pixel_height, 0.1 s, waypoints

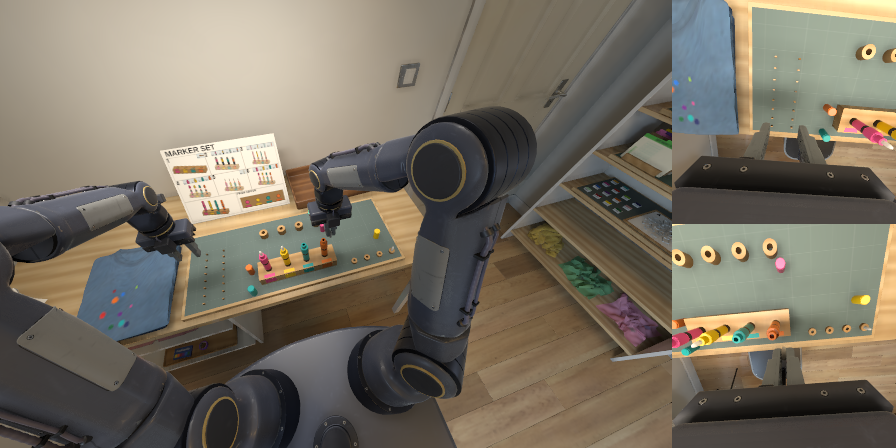R -17 551 397, 0 100 0, 96 0 28, 6. L -422 558 321, 0 100 0, 96 0 29, 40. Base. Camera 758, 0 79 61, 100 0 0

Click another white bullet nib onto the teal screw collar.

R302233212500500500494 L187254200500501500500 B500500500
